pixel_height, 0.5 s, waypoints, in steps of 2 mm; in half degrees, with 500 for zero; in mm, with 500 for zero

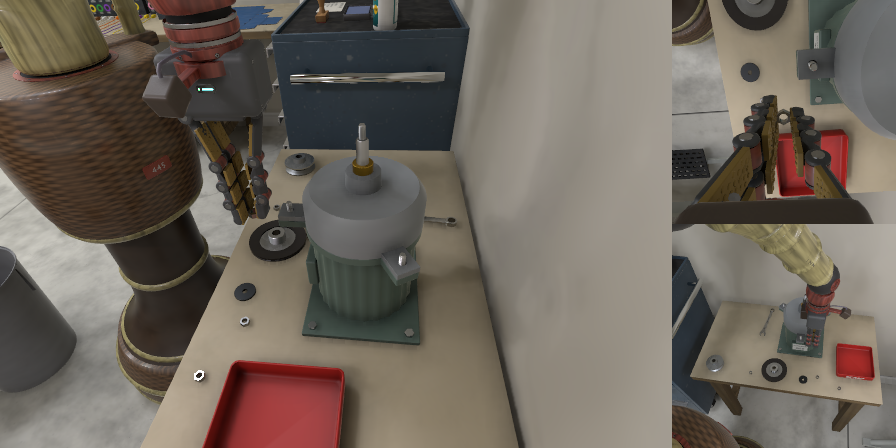R -121 267 352, 0 100 0, 99 0 -15, 11. Camera 1191, -4 66 75, 100 6 0

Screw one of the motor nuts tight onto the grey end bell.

R277170473500420500498
